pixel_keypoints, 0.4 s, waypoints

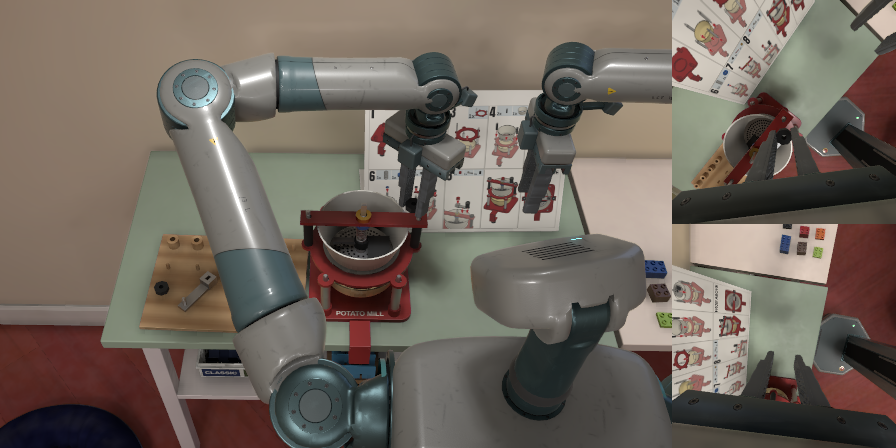R 332 -48 1180, -1 65 76, -1 76 -65, 38. L 135 -35 1191, -3 65 76, 73 53 -44, 26. Base. Camera 1131, 1 -65 -76

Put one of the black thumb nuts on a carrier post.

R707382500687440500692477500 L590396517591477518575461514 B500500500
